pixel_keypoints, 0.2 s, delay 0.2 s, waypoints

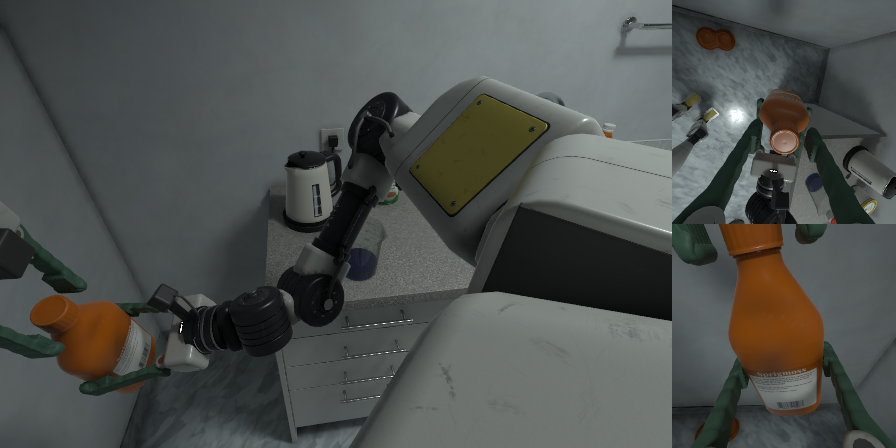R -345 187 491, -97 21 15, -8 -81 59, 98. L -332 106 380, -8 59 80, -11 -81 58, 62. Camera 629, 0 -81 -59

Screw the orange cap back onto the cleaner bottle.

R344663498263737508286631490 L120528402216566433184672424
